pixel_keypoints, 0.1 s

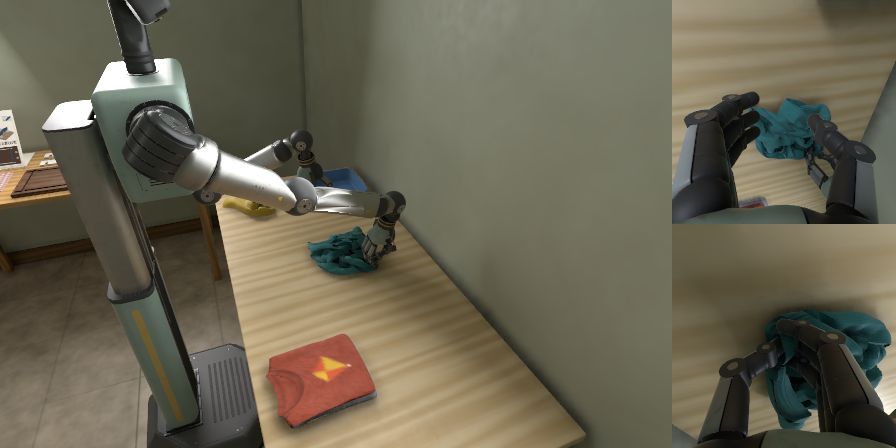R 129 122 1343, -22 80 55, -91 3 -41, 0, tips 0 -5 143, 23 2 144, 0 12 148, -23 3 144. L -70 -94 1421, 19 77 61, 95 -29 8, 55, tips 0 37 145, 23 -36 147, 0 -36 147, -23 -36 147. Base. Camera 897, 0 -82 -57

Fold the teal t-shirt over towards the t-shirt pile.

R546510500t500507497i500500500m500489495r500499499 L471435498485474496467479498t500498499i500501500m500501500r500501500 B500500500
